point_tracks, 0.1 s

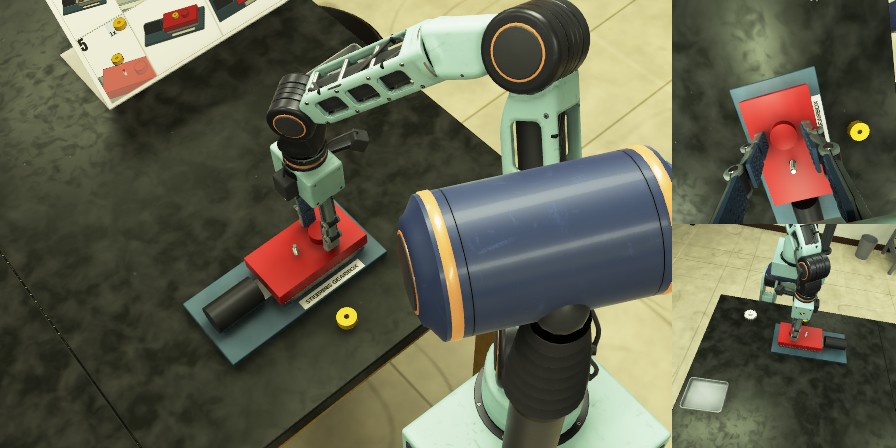R -27 4 1467, 9 56 83, 62 62 -48, 48. Base. Camera 1295, -9 -56 -83
0: (309.1, 179.2, 1.368)
1: (304.4, 212.0, 1.484)
2: (331.1, 239.0, 1.451)
base: (0.000, 0.000, 0.000)

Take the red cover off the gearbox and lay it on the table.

0: (309.6, 179.4, 1.368)
1: (312.1, 219.6, 1.474)
2: (323.1, 230.8, 1.461)
